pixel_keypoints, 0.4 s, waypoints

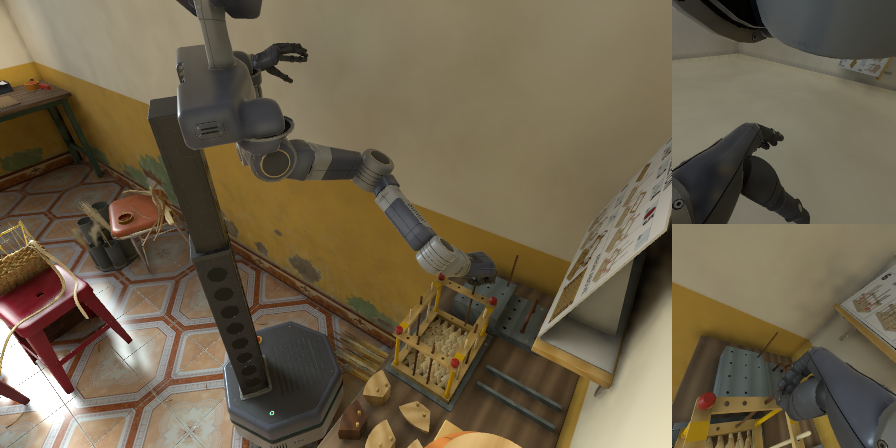R 367 151 1022, 25 68 69, 89 -45 12, 0, tips 16 42 122, 16 60 126, 5 51 122, -10 41 66, -21 39 59. L -132 -517 1287, 87 16 46, -49 32 81, 96, tips 15 12 123, 21 -106 124, 4 -106 125, -13 -107 122, -28 -104 102. Base. Camera 980, -5 -79 -62

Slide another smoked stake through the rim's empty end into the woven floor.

R636543500633587502639581501t500502499i499500500m500499500r500500500l500500500 L426250500453285499467251500 B500501500
